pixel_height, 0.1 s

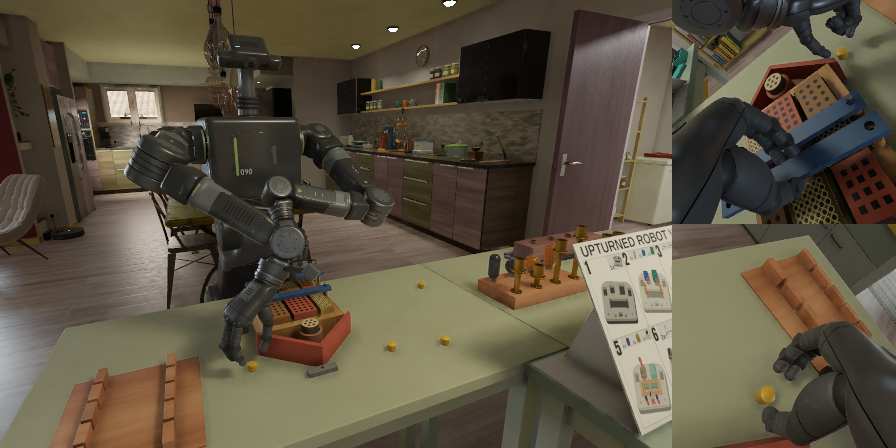R -169 421 615, -1 100 0, -73 0 -69, 35, tips 15 22 124, 24 72 125, 7 72 125, -10 40 66, -21 39 60. L -129 357 841, 0 100 -3, -43 2 90, 18, tips 15 -27 125, 25 -60 126, 6 -61 125, -10 -42 56, -22 -42 51. Base. Camera 462, 0 26 97, 100 1 0

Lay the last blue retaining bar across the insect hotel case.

R251351041500500500501t500501500i500500500m500500500r500500500l500500500 L285275103501500501486t503480494i498511497m500508497r500500500l500500500 B500500500
